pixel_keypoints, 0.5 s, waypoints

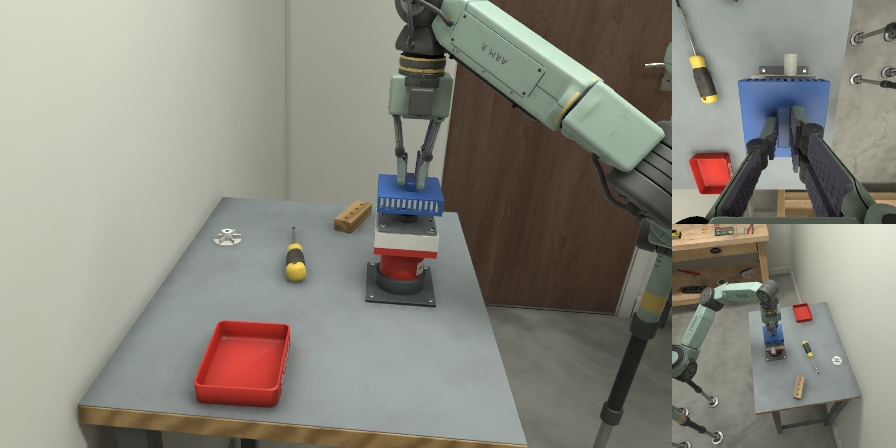R 113 -76 815, -4 90 43, 100 7 -5, 13. Base. Camera 473, 4 -90 -43

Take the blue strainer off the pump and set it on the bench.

R586288639573393630584394631
